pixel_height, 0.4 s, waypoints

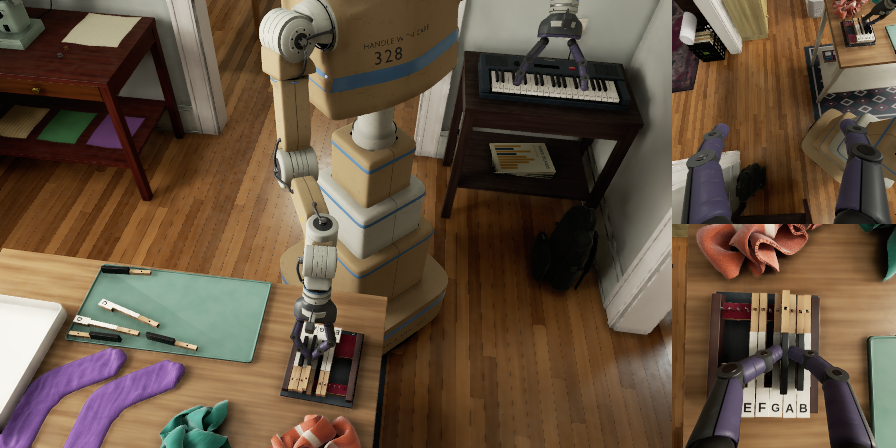R -49 1093 568, -8 92 -38, -98 -1 19, 3, tips 0 -9 145, 0 11 146. L 499 719 1056, -7 82 -57, -98 5 19, 126, tips 0 75 146, 0 -74 147. Base. Camera 1149, 0 76 65, 100 0 0

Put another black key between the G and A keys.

R311351056500500500514t500492500i500507500 L550081430 B500500500
